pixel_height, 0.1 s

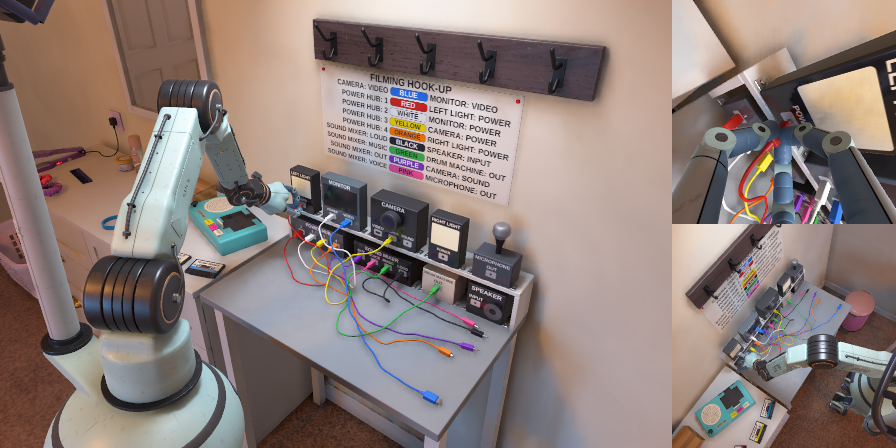R -144 715 1326, 51 58 64, 85 -43 -30, 4, tips 0 -13 146, 3 2 142, -13 6 146. Base. Camera 863, -2 51 86, 100 4 0

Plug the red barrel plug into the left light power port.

R296204148500500500496t500509496i497498497m512491493
